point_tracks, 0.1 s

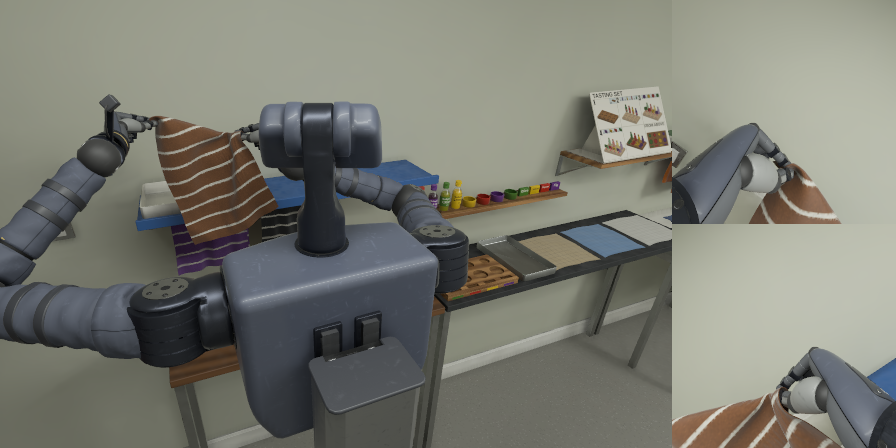R -250 -231 1059, -94 -5 33, 26 -73 64, 0, tips 14 40 126, 16 53 126, 6 45 63, -10 43 56, -22 42 51. L -437 -239 969, 47 -27 84, 82 48 -30, 0, tips 14 -41 125, 17 -52 126, 6 -45 63, -11 -43 56, -22 -42 51. Base. Camera 1816, -1 -89 -45
0: (279.7, 132.0, 1.020)
1: (236.1, 135.5, 1.053)
2: (239.3, 130.9, 1.066)
3: (0.014, 0.040, 0.126)
4: (0.016, 0.053, 0.126)
5: (0.006, 0.045, 0.063)
6: (-0.010, 0.043, 0.056)
7: (-0.022, 0.042, 0.051)
10: (100.6, 124.7, 0.868)
11: (151.9, 123.1, 0.966)
12: (146.1, 119.6, 0.972)
13: (0.014, -0.041, 0.125)
14: (0.017, -0.052, 0.126)
15: (0.006, -0.045, 0.063)
16: (-0.011, -0.043, 0.056)
17: (-0.022, -0.042, 0.051)
base: (0.000, 0.000, 0.000)

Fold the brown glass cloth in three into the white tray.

0: (277.3, 126.6, 1.015)
1: (233.6, 130.0, 1.048)
2: (236.8, 125.4, 1.061)
3: (0.016, 0.052, 0.122)
4: (0.018, 0.042, 0.122)
5: (0.007, 0.045, 0.063)
7: (-0.021, 0.041, 0.051)
10: (95.7, 111.5, 0.859)
11: (148.3, 111.2, 0.957)
12: (142.5, 107.8, 0.963)
13: (0.016, -0.051, 0.122)
14: (0.018, -0.041, 0.122)
17: (-0.021, -0.042, 0.051)
base: (0.000, 0.000, -0.001)
